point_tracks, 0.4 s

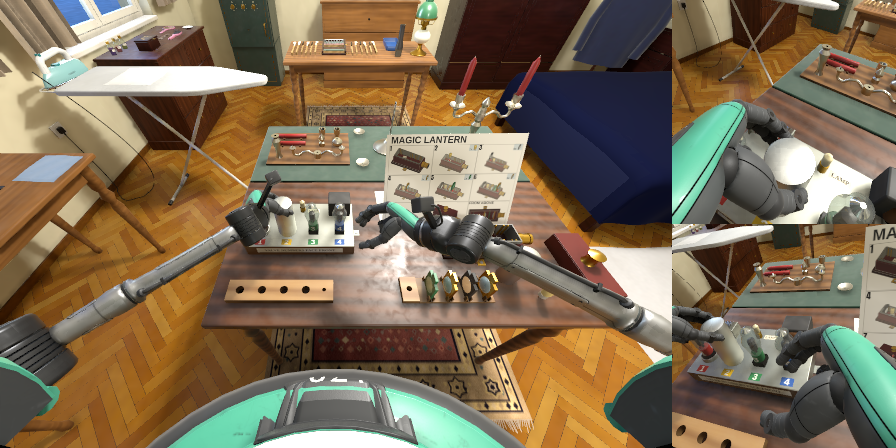R 63 19 551, -74 42 52, 2 -76 65, 52, tips 15 13 124, 24 80 125, 6 80 125, -10 40 66, -21 39 60. L -152 -50 676, 45 7 89, 74 53 -42, 48, tips 15 -13 124, 24 -76 125, 6 -77 125, -10 -43 56, -22 -42 51. Base. Head 0 50. Camera 646, 0 -64 -77
0: (410.5, 207.1, 0.488)
1: (363.5, 244.3, 0.527)
2: (361.8, 219.3, 0.574)
3: (0.015, 0.013, 0.124)
4: (0.024, 0.080, 0.125)
5: (0.006, 0.080, 0.125)
6: (-0.010, 0.040, 0.066)
7: (-0.021, 0.039, 0.060)
10: (246.9, 197.9, 0.569)
11: (288.4, 211.2, 0.662)
12: (272.6, 199.1, 0.690)
13: (0.015, -0.013, 0.124)
14: (0.024, -0.076, 0.125)
15: (0.006, -0.077, 0.125)
16: (-0.010, -0.043, 0.056)
17: (-0.022, -0.042, 0.051)
base: (0.000, 0.000, 0.000)
head: (-0.001, 0.872)

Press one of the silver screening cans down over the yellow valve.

0: (410.5, 207.1, 0.488)
1: (363.5, 244.4, 0.527)
2: (361.8, 219.2, 0.574)
7: (-0.021, 0.040, 0.059)
10: (247.7, 200.2, 0.575)
11: (287.0, 211.6, 0.670)
12: (274.7, 202.2, 0.693)
13: (0.016, -0.031, 0.121)
14: (0.023, -0.068, 0.124)
15: (0.006, -0.067, 0.123)
17: (-0.021, -0.041, 0.051)
